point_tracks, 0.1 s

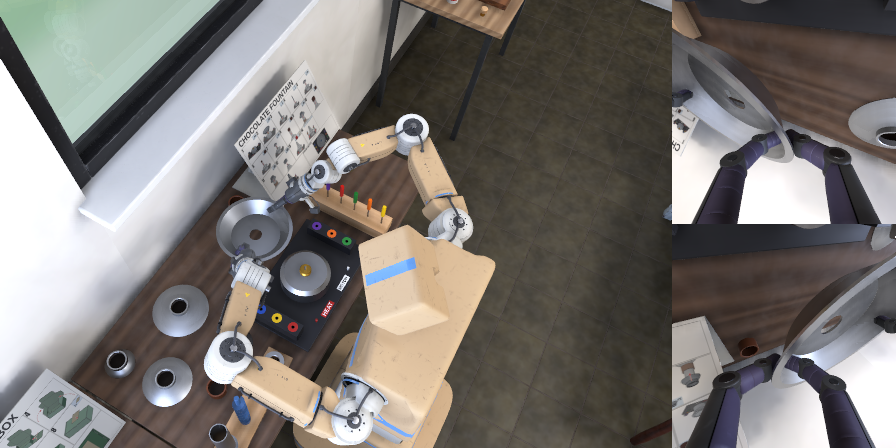R -193 -48 1720, -71 41 57, -40 42 -81, 0, tips 0 -10 145, 0 5 145. L -285 91 1634, -33 -17 93, -45 89 0, 0, tips 0 7 145, 0 -8 146. Base. Camera 1647, 5 -50 -87
0: (297.9, 189.3, 1.652)
1: (272.7, 205.7, 1.728)
2: (269.4, 208.4, 1.712)
3: (0.000, -0.010, 0.145)
4: (0.000, 0.005, 0.145)
10: (243.6, 264.6, 1.523)
11: (234.4, 257.7, 1.634)
12: (237.5, 251.5, 1.634)
13: (0.000, 0.007, 0.145)
14: (0.000, -0.008, 0.146)
base: (0.000, 0.000, 0.000)

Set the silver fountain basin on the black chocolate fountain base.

0: (299.2, 189.1, 1.650)
1: (273.9, 205.4, 1.726)
2: (270.6, 208.1, 1.710)
3: (0.000, 0.014, 0.131)
4: (0.000, -0.027, 0.123)
10: (244.8, 264.9, 1.520)
11: (235.2, 258.0, 1.631)
12: (238.5, 251.6, 1.631)
13: (0.000, -0.017, 0.131)
14: (0.000, 0.027, 0.122)
base: (-0.046, -0.001, 0.002)
